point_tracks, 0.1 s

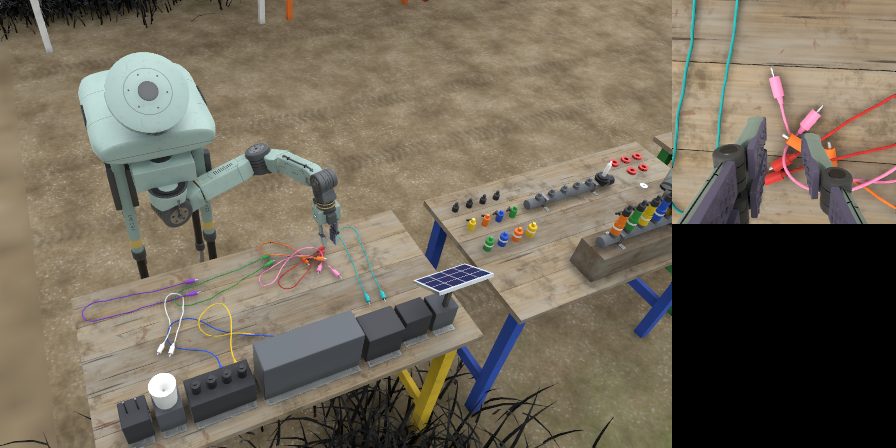R -25 54 1963, 6 79 61, -89 32 -33, 26. Base. Camera 2399, 7 -70 -71
0: (325.5, 210.9, 1.890)
1: (333.7, 236.4, 1.971)
2: (322.0, 240.7, 1.956)
base: (0.000, 0.000, 0.000)

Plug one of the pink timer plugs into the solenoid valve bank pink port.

0: (328.6, 221.5, 1.905)
1: (336.8, 245.1, 1.990)
2: (326.3, 250.8, 1.970)
